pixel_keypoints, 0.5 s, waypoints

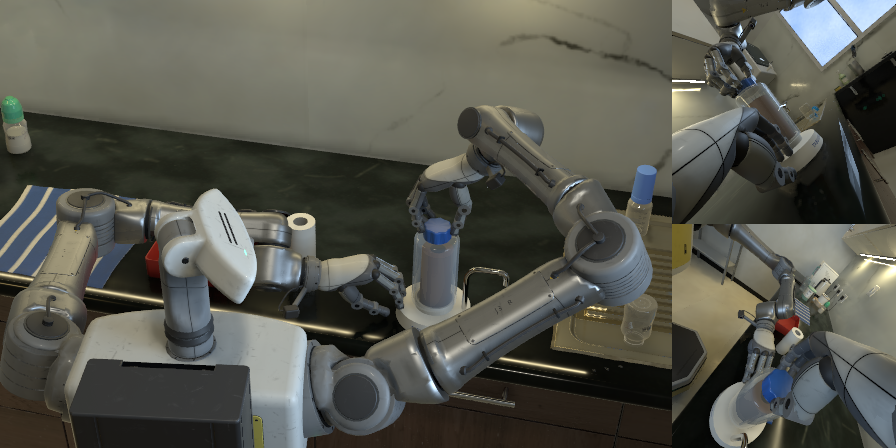R 180 3 1836, 0 81 59, -93 -21 29, 38, tips 14 25 134, 27 80 135, 6 79 135, -11 73 131. L 99 148 1928, 66 58 48, -75 56 34, 16, tips 16 -34 135, 25 -66 135, 6 -67 135, -11 -67 131. Base. Camera 1271, 0 -81 -58

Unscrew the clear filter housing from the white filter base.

R606413500614504500591497498t505544482i496471491m500484495 L511567502546630502559616503t500500499m500507499r500500500 B500500500
